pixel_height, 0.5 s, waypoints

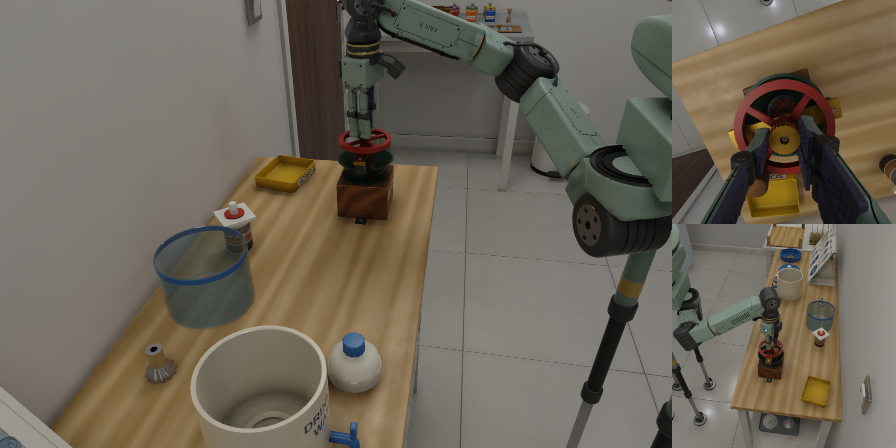R 40 428 1024, 0 100 0, -51 0 -86, 28. Base. Camera 623, -3 55 84, 100 5 0

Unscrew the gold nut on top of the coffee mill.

R364124198499451500490 B500500500
